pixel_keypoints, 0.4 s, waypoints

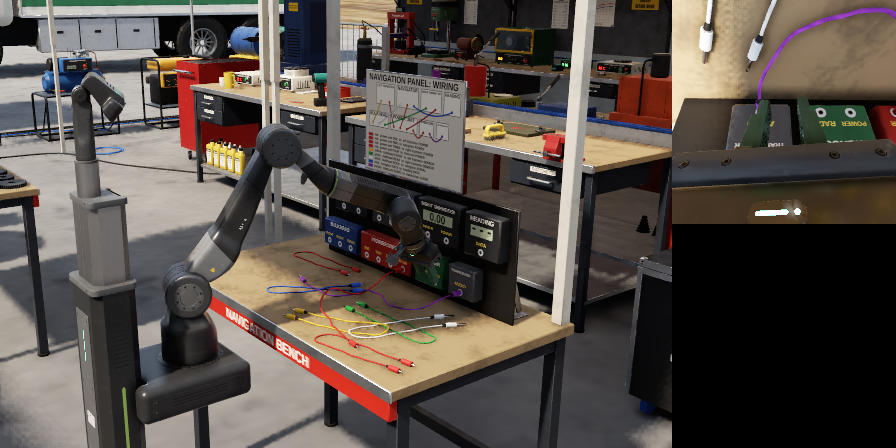R 254 147 2248, 35 75 57, -71 -19 68, 28. Base. Camera 878, 0 -96 -28

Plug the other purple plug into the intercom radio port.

R534521533548566541534563533 B500500500
